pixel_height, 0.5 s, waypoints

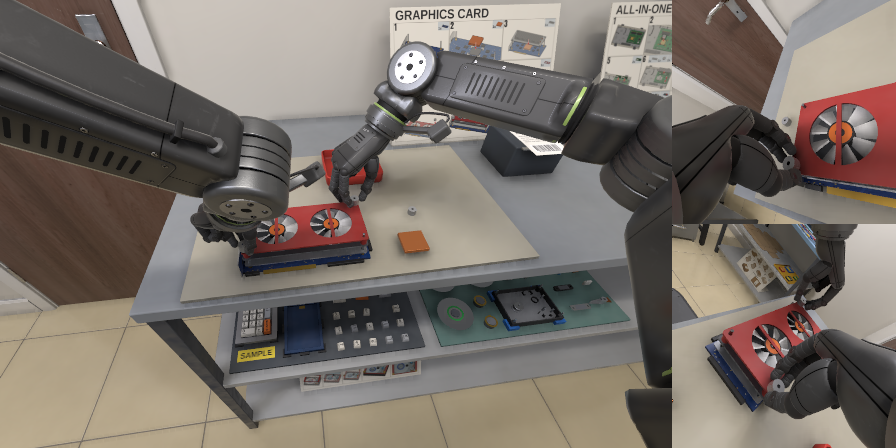R 31 320 385, 0 100 0, -91 0 -42, 13, tips 15 26 105, 20 50 105, 5 51 106, -8 35 48, -18 34 44. L -135 320 282, 0 100 0, 74 0 -67, 14, tips 12 -26 104, 20 -52 105, 6 -53 105, -8 -34 49, -19 -34 44. Base. Camera 386, 0 71 71, 100 0 0

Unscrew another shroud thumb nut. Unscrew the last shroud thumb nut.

R353196067500632500510t498496499i499507500m500506499r500499504l501499505 L242243067499632500507t501503500i500497500m500496500r500500503l500500503 B500500500
